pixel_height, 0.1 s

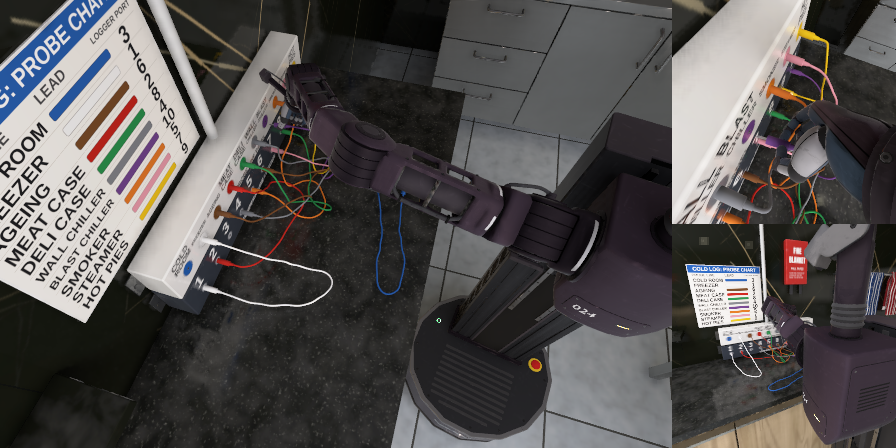R -154 748 702, -52 82 -24, 30 44 84, 1, tips 14 29 91, 17 48 93, 6 38 52, -9 36 47, -19 35 43. Base. Camera 903, -3 87 50, 100 3 0

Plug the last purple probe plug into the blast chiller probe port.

R280126157503501509499t502507497i500492496m500500500r500500500l501499500
